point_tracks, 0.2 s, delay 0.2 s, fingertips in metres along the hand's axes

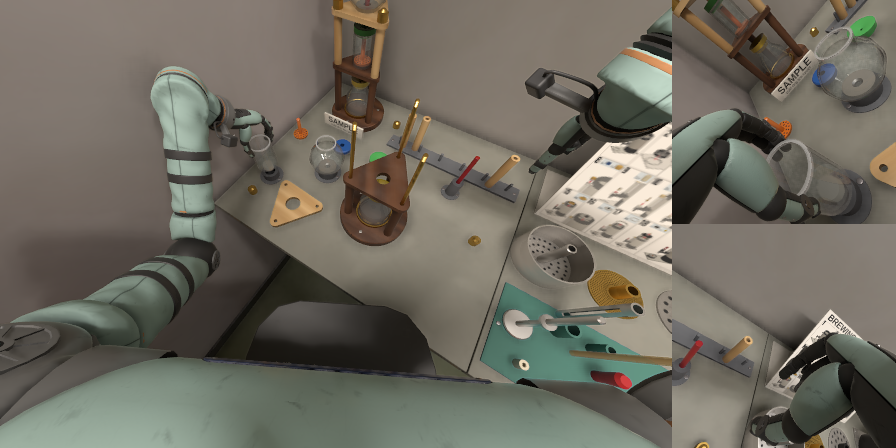R 336 -104 356, 1 44 90, 80 -54 26, 30, tips 13 10 104, 13 68 106, 5 37 62. L -189 -198 562, 1 44 90, -55 75 -36, 50, tips 13 -7 104, 18 -69 105, 3 -69 105. Base. Head 4 55. Camera 1320, -1 -43 -90
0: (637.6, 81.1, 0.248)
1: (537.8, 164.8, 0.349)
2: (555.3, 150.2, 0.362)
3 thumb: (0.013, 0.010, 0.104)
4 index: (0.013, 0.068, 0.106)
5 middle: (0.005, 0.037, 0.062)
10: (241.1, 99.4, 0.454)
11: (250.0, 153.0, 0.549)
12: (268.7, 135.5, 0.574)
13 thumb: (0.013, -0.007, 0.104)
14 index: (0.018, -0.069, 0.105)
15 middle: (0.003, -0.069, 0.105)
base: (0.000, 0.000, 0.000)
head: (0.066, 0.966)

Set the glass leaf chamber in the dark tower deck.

0: (638.0, 81.3, 0.248)
1: (538.0, 164.9, 0.349)
2: (555.4, 150.4, 0.362)
5 middle: (0.005, 0.037, 0.061)
10: (261.1, 75.7, 0.397)
11: (268.8, 137.5, 0.496)
12: (286.0, 123.6, 0.514)
13 thumb: (0.014, -0.023, 0.103)
14 index: (0.017, -0.059, 0.104)
15 middle: (0.003, -0.062, 0.104)
